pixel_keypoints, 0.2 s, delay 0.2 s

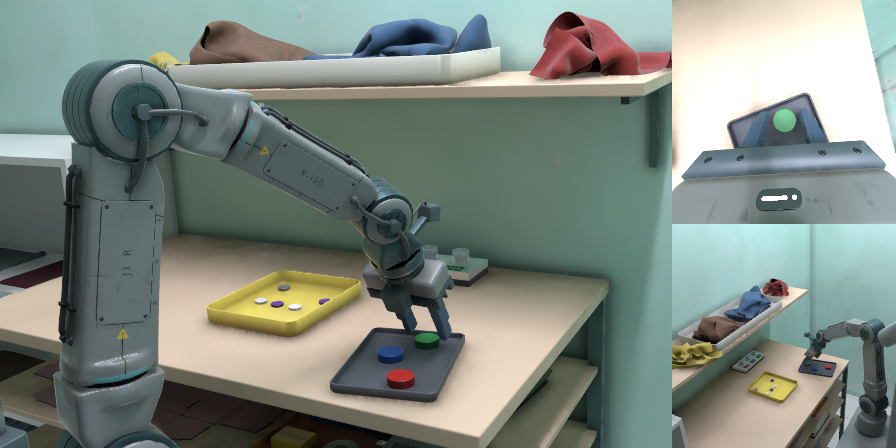R 130 146 1128, 34 73 59, 80 10 -59, 46. Base. Camera 451, -6 -97 -24

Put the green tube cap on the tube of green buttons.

R565575502 B500500500
